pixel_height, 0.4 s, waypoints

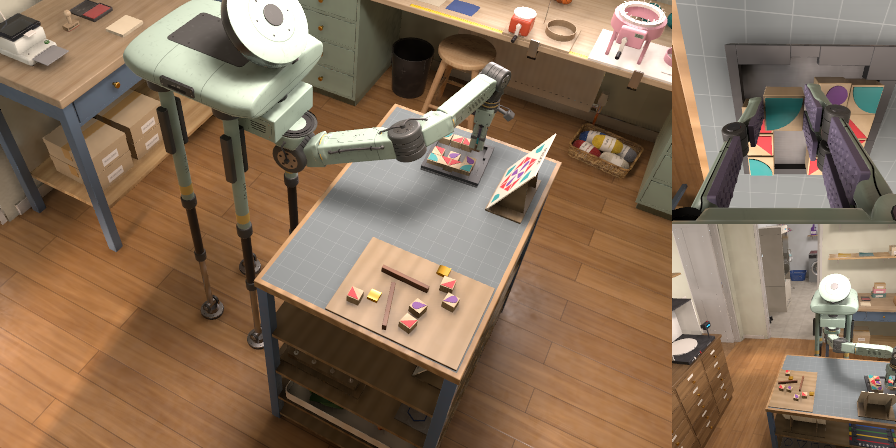R 494 1373 1579, -1 100 0, -41 -1 -91, 35. Base. Camera 1455, 2 75 66, 100 -2 0

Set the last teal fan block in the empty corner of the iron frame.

R483134082500500499495 B500500500
